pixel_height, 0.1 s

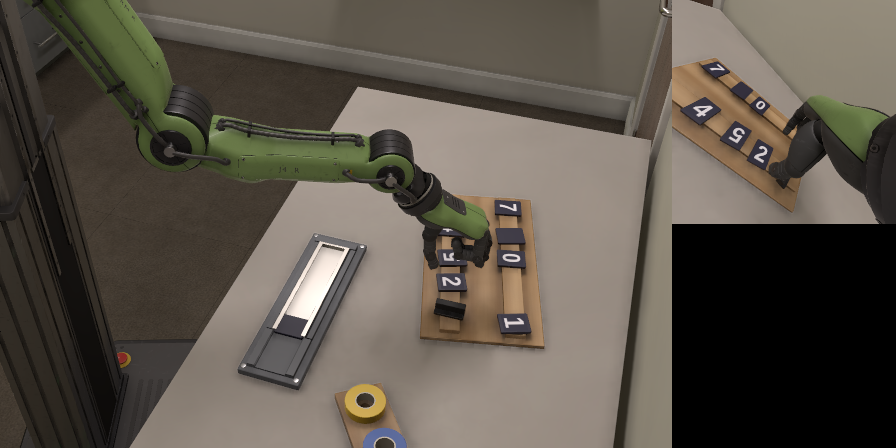R 176 869 922, 2 100 -3, 100 -2 0, 35, tips 15 13 124, 15 81 125, 6 44 74, -10 40 66. Base. Camera 946, 0 65 76, 100 1 0

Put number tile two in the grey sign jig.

R455262071500500500499t499500500i500500500m500500499r500500500 B500500500
